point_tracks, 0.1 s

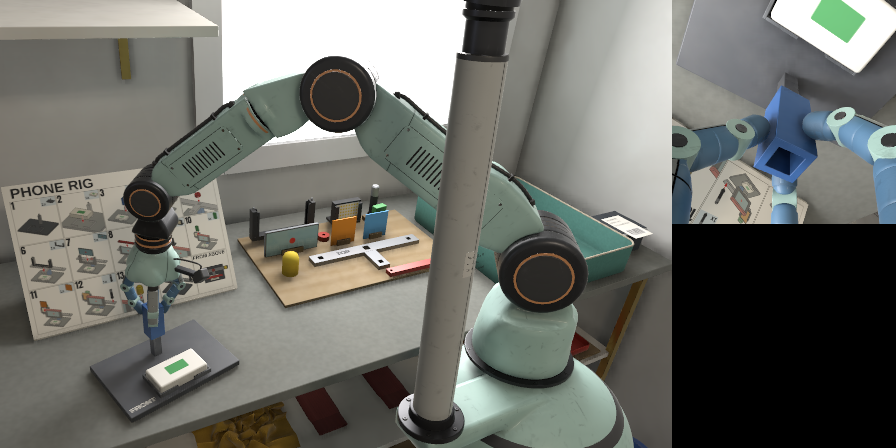R -334 159 1021, -17 83 52, -70 27 -66, 26, tips 0 -19 145, 20 11 146, -18 11 145. Base. Camera 772, 8 -87 -48
0: (152.4, 257.3, 0.959)
1: (163.7, 305.4, 1.037)
2: (140.4, 314.8, 1.006)
3: (0.000, -0.019, 0.145)
4: (0.020, 0.011, 0.146)
5: (-0.018, 0.011, 0.145)
base: (0.000, 0.000, 0.000)

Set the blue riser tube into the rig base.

0: (153.2, 270.0, 0.971)
1: (160.5, 318.1, 1.044)
2: (145.1, 324.6, 1.023)
3: (0.000, -0.014, 0.143)
4: (-0.002, 0.005, 0.136)
5: (0.003, 0.007, 0.135)
